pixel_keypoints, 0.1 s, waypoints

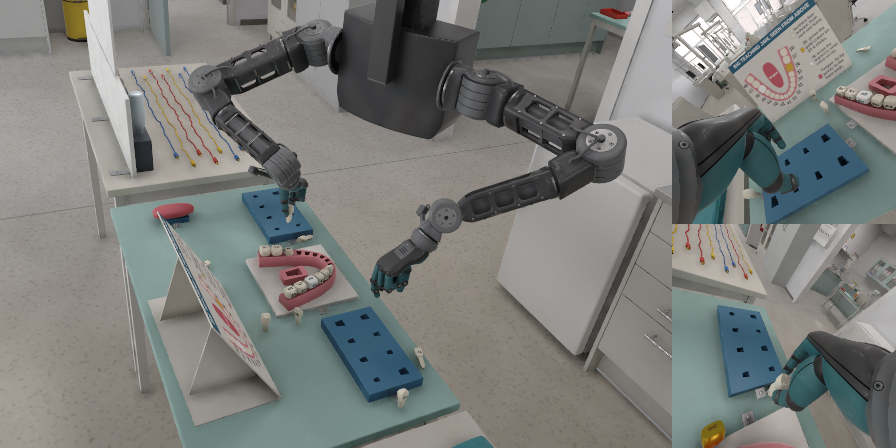R -132 -42 1763, -9 82 56, 33 -50 80, 10, tips 15 29 124, 16 63 125, 7 46 63, -10 43 56. L 123 153 1441, -9 83 54, 90 -17 40, 28, tips 15 -17 124, 15 -77 125, 6 -43 74, -10 -40 66. Base. Camera 1082, 9 -83 -55

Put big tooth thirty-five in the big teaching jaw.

R466453467464510471463504467t501512497i502488497m500499501r500499501 L559534500561593501542601499t500500500i500501500m500500500r500499499
